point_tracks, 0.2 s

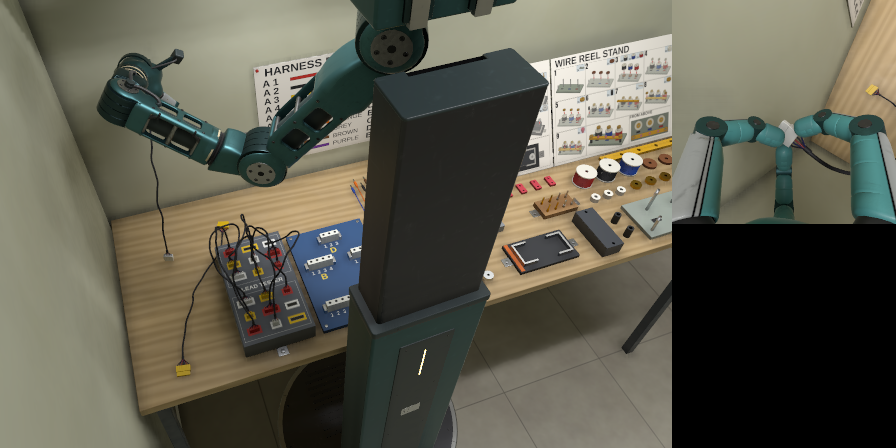R -390 -270 1247, -7 4 100, 4 100 -4, 17, tips 0 -9 129, 18 10 136, -18 10 136. Base. Camera 1924, 2 -67 -75
0: (135.7, 79.4, 1.127)
1: (150.5, 87.1, 1.248)
2: (151.0, 104.3, 1.246)
3: (0.000, -0.009, 0.129)
4: (0.018, 0.010, 0.136)
5: (-0.018, 0.010, 0.136)
base: (0.000, 0.000, 0.000)

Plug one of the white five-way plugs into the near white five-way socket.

0: (136.2, 71.7, 1.118)
1: (151.2, 82.9, 1.238)
2: (151.6, 93.4, 1.237)
4: (0.000, 0.000, 0.122)
5: (0.000, 0.000, 0.122)
